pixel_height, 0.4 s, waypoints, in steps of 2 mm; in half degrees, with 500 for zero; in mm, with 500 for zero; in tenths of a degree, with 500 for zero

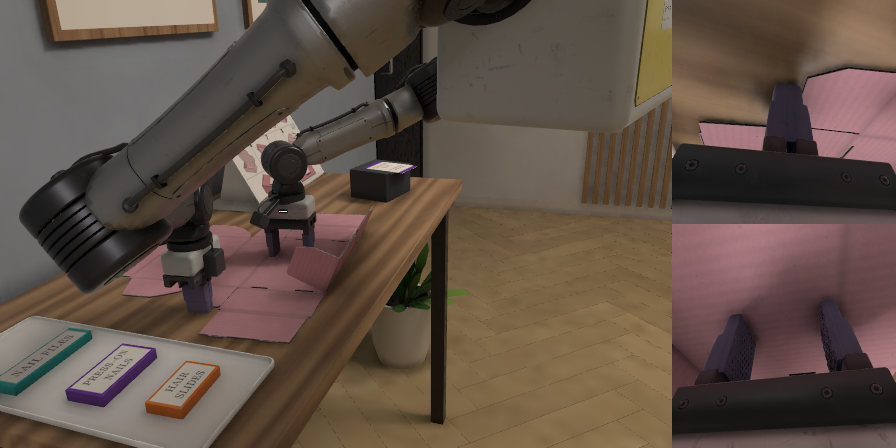R -109 412 1016, 0 100 0, -97 0 24, 59. L -242 414 807, 0 100 0, 26 0 97, 0. Base. Camera 1207, -2 34 94, 100 5 0

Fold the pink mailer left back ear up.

R292252393500500500501 L199304396500500500501 B500500500
